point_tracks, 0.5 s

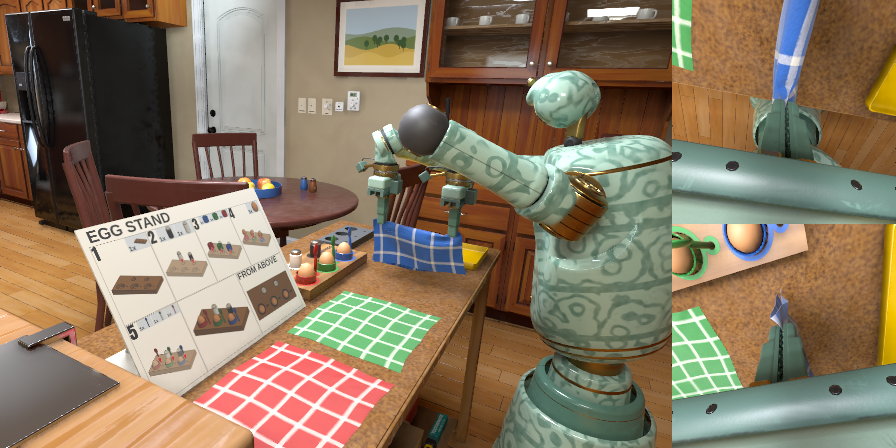R 126 -13 1203, -4 96 28, 52 -22 83, 2. L 295 19 1112, -4 96 27, 51 -21 83, 2. Base. Camera 1252, 4 -96 -28
0: (384.3, 174.6, 1.169)
1: (379.4, 218.9, 1.194)
2: (382.8, 217.3, 1.212)
10: (457.4, 183.6, 1.080)
11: (453.1, 229.5, 1.121)
12: (450.6, 231.5, 1.103)
base: (0.000, 0.000, 0.000)

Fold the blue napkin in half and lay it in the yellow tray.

0: (384.6, 174.5, 1.169)
1: (379.8, 218.8, 1.194)
2: (382.9, 217.2, 1.211)
10: (457.4, 183.9, 1.079)
11: (453.1, 229.9, 1.120)
12: (450.7, 231.7, 1.103)
